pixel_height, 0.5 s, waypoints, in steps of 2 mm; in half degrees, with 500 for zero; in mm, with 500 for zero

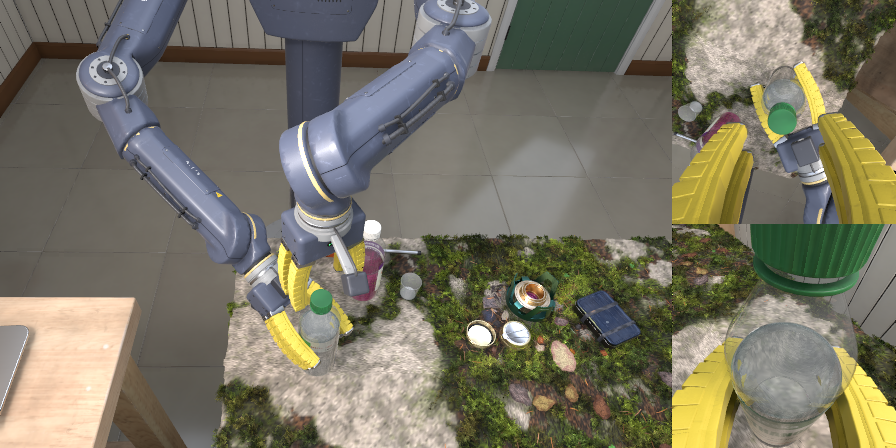R 23 738 366, 67 44 -60, -66 -1 -75, 59. L 6 578 383, 0 100 0, -87 0 -50, 62. Camera 1651, 4 76 65, 100 -5 0

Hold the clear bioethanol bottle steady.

R327346457500500500491 L319291526499507500499
